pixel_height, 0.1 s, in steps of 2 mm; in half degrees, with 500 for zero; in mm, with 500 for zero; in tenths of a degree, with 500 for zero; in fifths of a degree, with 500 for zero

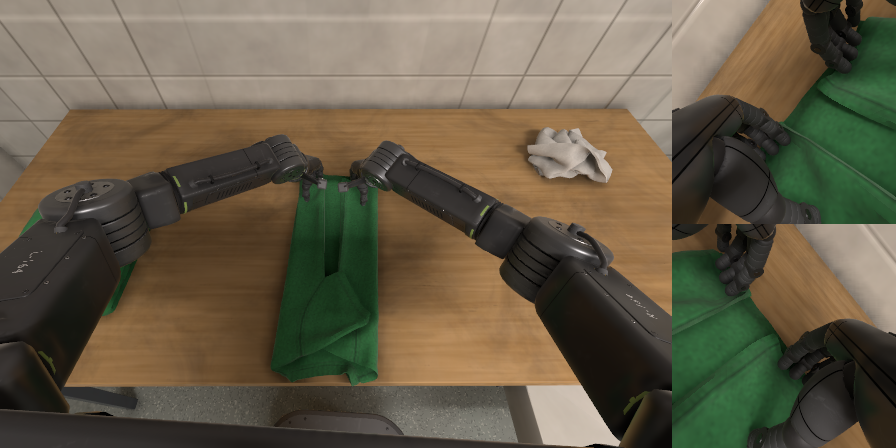R 56 592 507, 0 100 1, -22 -1 98, 54, tips 12 6 104, 18 73 105, 3 73 105, -11 74 102, -23 75 92. L -57 593 520, 0 100 0, -33 0 -95, 55, tips 12 -6 105, 18 -73 106, 3 -73 105, -11 -73 102, -23 -75 92. Base. Head 3 55. Camera 1410, 0 82 57, 100 0 0

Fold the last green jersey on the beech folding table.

R358191407500500500501t500500500i500500500m500500500r500500500l500500500 L311188406500500500501t500499500i500500500m500500500r500501500l500500500 B500500500
